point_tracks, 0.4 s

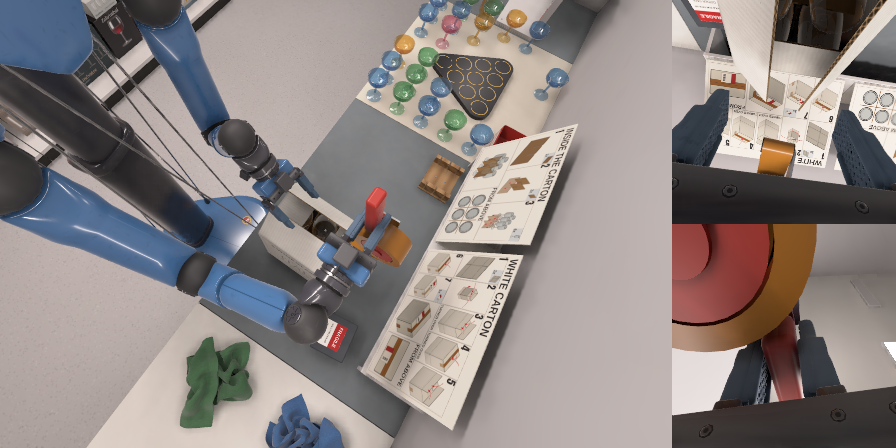R 74 -15 579, 56 -81 18, -82 -52 24, 26. L -87 -38 786, 53 63 57, 57 -76 31, 89. Base. Camera 1105, 7 -32 -94
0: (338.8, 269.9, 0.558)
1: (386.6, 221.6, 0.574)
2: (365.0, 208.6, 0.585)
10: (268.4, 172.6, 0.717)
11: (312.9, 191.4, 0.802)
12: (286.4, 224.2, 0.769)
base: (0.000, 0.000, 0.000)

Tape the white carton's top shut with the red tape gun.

0: (342.7, 273.1, 0.562)
1: (384.0, 221.4, 0.581)
2: (374.7, 215.7, 0.586)
10: (269.4, 173.7, 0.721)
11: (313.3, 192.2, 0.807)
12: (286.9, 224.9, 0.773)
